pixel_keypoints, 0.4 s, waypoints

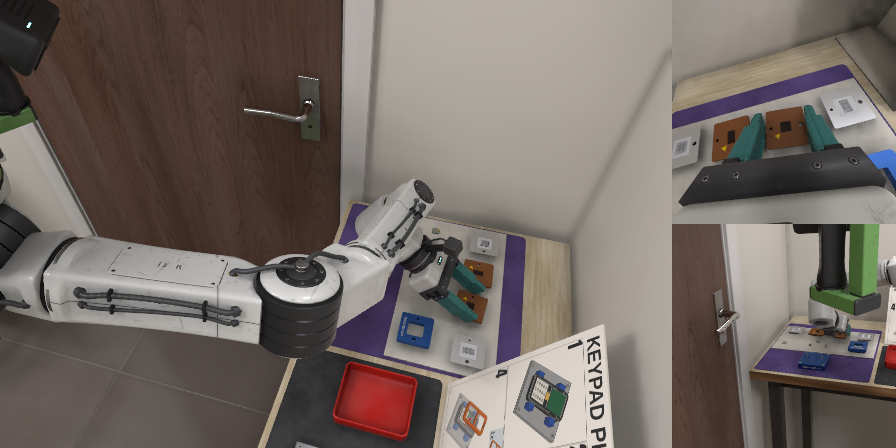R 246 140 944, 74 63 23, -39 69 -62, 55. Base. Camera 829, 0 -66 -75

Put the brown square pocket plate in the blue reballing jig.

R584535479636576478627620481 B500500500
